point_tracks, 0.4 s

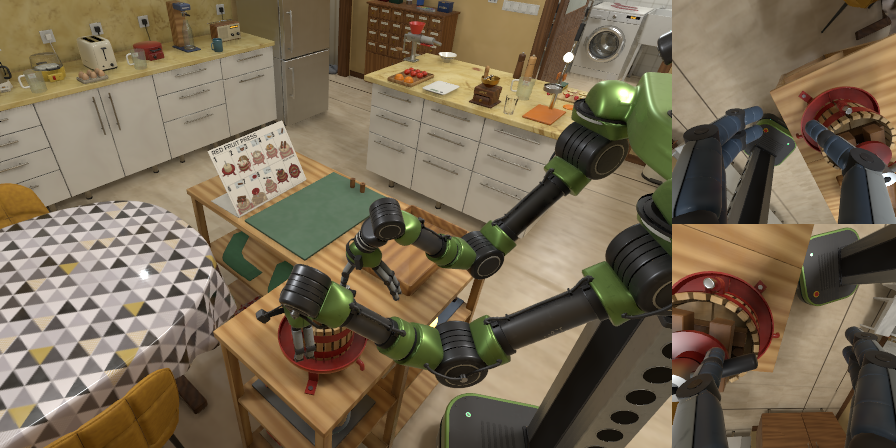R 87 169 1113, 16 83 54, 92 7 -39, 126, tips 0 -77 145, 12 74 147, -12 74 147. L -80 258 932, -2 81 59, -31 -56 77, 47, tips 0 33 146, 12 -31 147, -12 -31 147. Base. Camera 1844, 2 -80 -60
0: (362.4, 251.2, 1.048)
1: (342.5, 284.2, 1.141)
2: (395.6, 291.5, 1.084)
3: (0.000, -0.077, 0.145)
4: (0.012, 0.074, 0.147)
5: (-0.012, 0.074, 0.147)
10: (296.6, 302.7, 0.861)
11: (294.7, 329.7, 0.957)
12: (302.1, 353.4, 0.906)
13: (0.000, 0.033, 0.146)
14: (0.012, -0.031, 0.147)
15: (-0.012, -0.031, 0.147)
base: (0.000, 0.000, 0.000)

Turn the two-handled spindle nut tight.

0: (333.6, 266.6, 1.004)
1: (315.7, 299.8, 1.097)
2: (369.6, 307.8, 1.039)
3: (0.000, -0.075, 0.146)
4: (0.012, 0.073, 0.147)
10: (296.3, 302.9, 0.861)
11: (294.4, 329.9, 0.957)
12: (301.9, 353.6, 0.906)
15: (-0.012, -0.032, 0.147)
